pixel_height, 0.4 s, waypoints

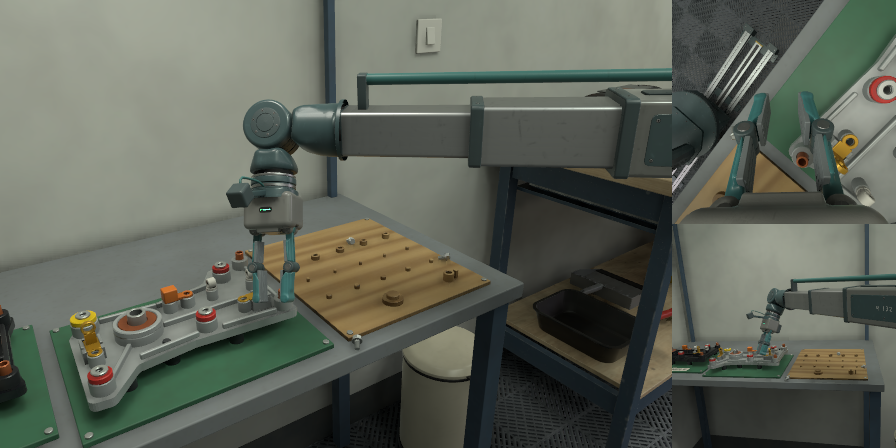R -91 365 640, 0 87 -49, -95 15 26, 27. Base. Camera 464, -1 38 92, 100 1 0

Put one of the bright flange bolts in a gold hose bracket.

R356306058471468521500 B500500500
